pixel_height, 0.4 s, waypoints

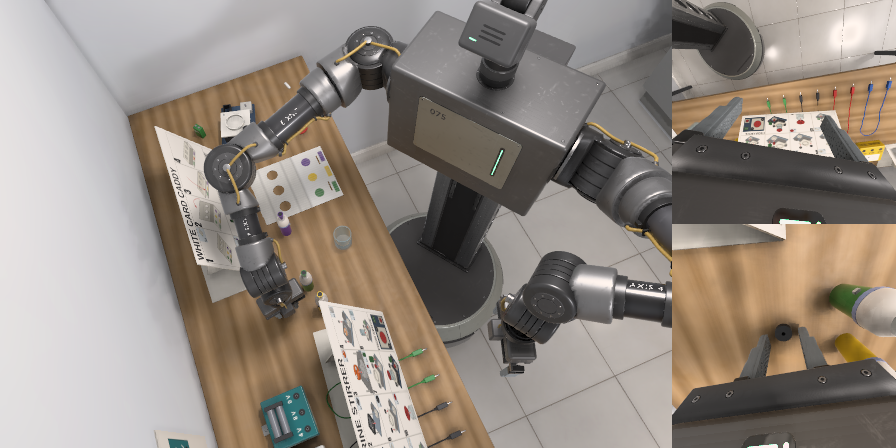R -209 1307 357, 0 100 0, 85 0 52, 40. L 265 1011 205, 0 100 0, -2 0 -100, 110. Base. Camera 1338, -5 91 42, 100 6 0

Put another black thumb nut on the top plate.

R286310015 L502340327 B500500500
